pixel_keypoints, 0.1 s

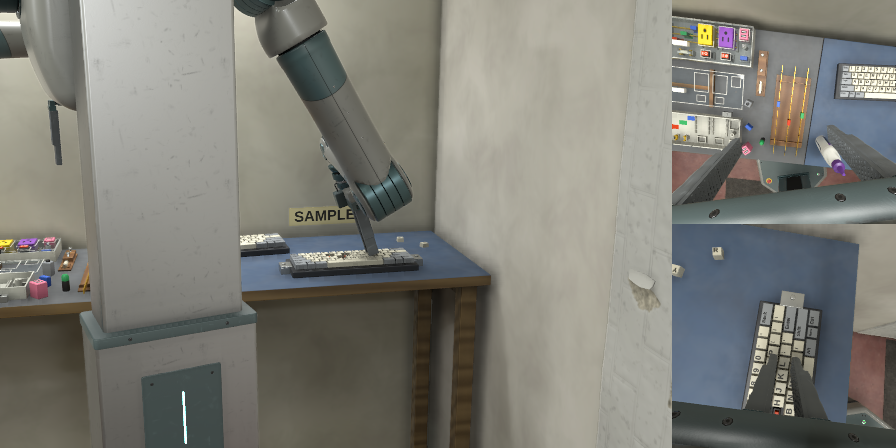R 83 57 1828, 30 91 29, 21 23 -95, 21. L -547 -149 1716, 0 97 23, 89 -10 44, 128. Base. Camera 1334, 0 -97 -24

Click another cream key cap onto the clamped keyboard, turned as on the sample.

R525462498533531497537538497 L252319500 B500500500
